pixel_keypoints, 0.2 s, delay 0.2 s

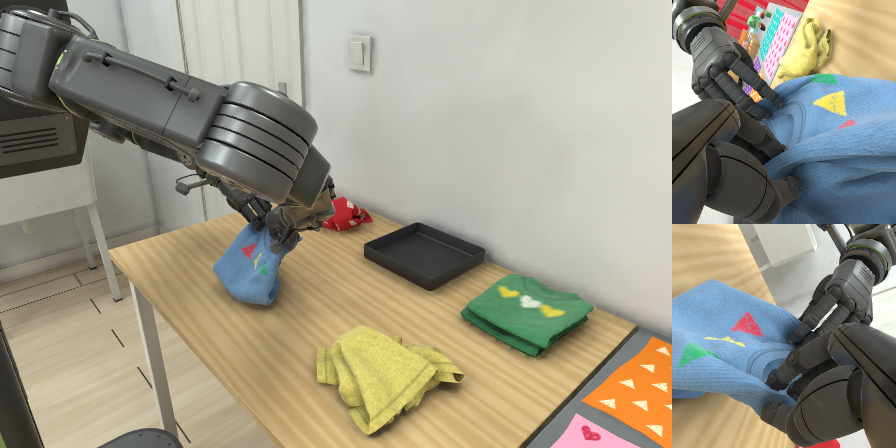R -92 38 929, 15 64 76, -69 -48 54, 0, tips 15 35 103, 23 47 106, 4 48 105, -11 41 103, -23 42 92. L -168 1 1014, 43 77 47, -60 -15 79, 0, tips 14 -38 101, 17 -52 105, 3 -50 105, -11 -46 103, -23 -47 92. Base. Camera 1311, -1 -91 -42

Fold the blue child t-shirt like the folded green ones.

R453476544463545535459539531t501522489i493485493m500491496r500500500l500500500 L409444545429515533432517538t501485492i500516494m501506497r500501500l500499500 B500500500
